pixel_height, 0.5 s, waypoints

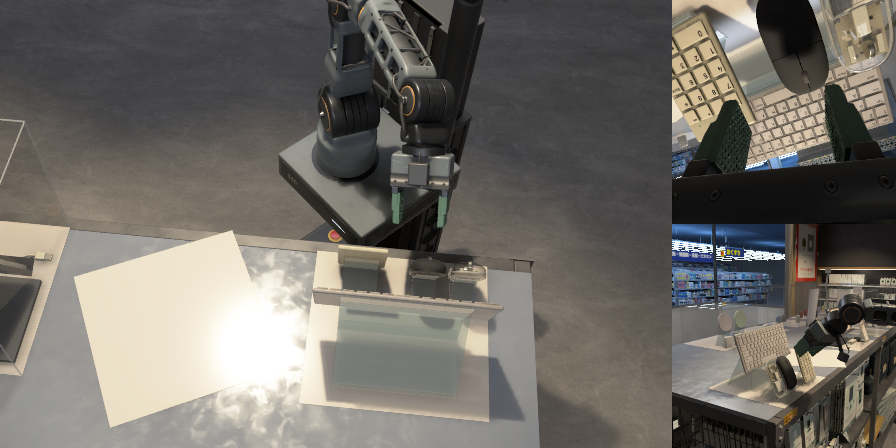R 175 1109 760, -1 71 -70, 96 -19 -20, 62. Camera 1251, 3 83 56, 100 -3 0

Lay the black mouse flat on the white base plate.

R433229134496485523500
